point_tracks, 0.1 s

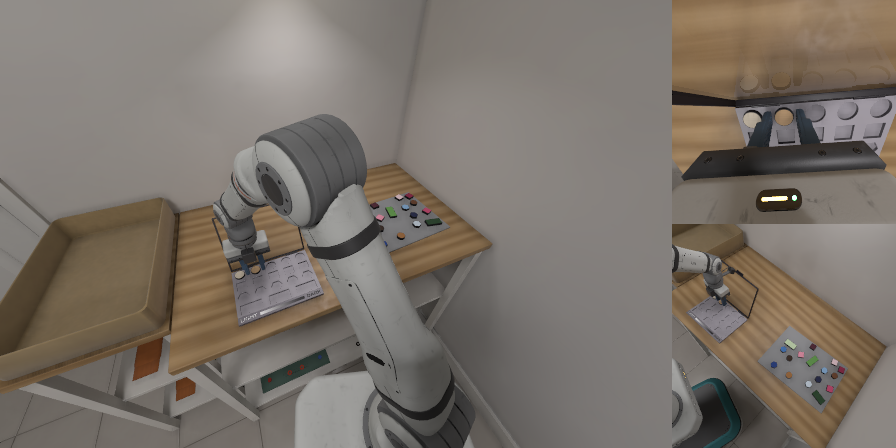R -242 130 714, -1 73 69, 92 -27 29, 34. Base. Camera 1408, 0 -73 -69
0: (243.7, 239.3, 0.632)
1: (244.7, 269.6, 0.706)
2: (263.0, 263.8, 0.722)
base: (0.000, 0.000, 0.000)

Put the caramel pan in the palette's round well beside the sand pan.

0: (245.0, 233.2, 0.619)
1: (245.9, 264.7, 0.693)
2: (264.5, 258.9, 0.709)
